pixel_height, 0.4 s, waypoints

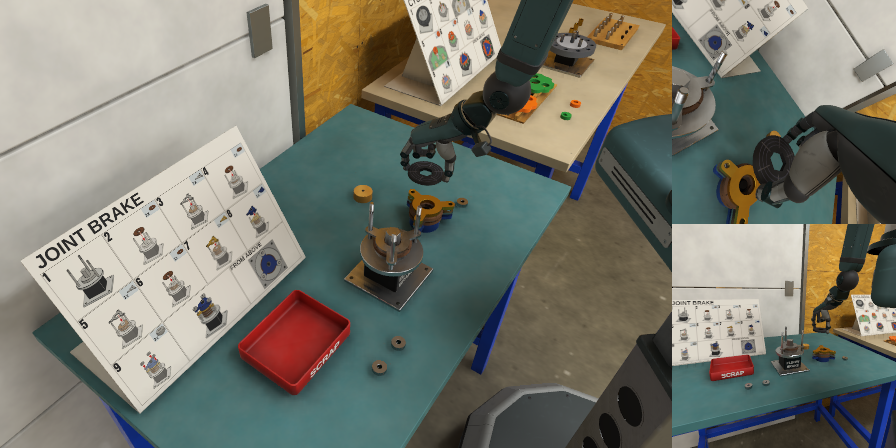R 178 637 833, 3 100 9, -90 -2 43, 44, tips 15 6 124, 15 86 125, 6 44 63. Base. Camera 790, 0 69 73, 100 0 0

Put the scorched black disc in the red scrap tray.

R408164206500484500485t501521499i501479498m500500500
